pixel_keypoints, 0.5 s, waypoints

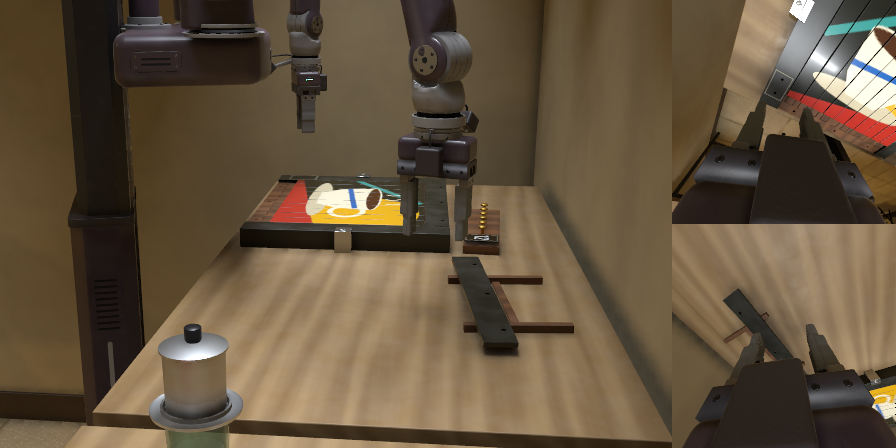R 133 5 1149, 0 97 26, -92 -10 38, 61. L -68 -221 1928, 0 96 27, 21 26 -94, 50. Base. Camera 456, 0 -96 -26

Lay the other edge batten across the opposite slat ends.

R599372499626508499568499499 L468272500471356500466349500 B447444654
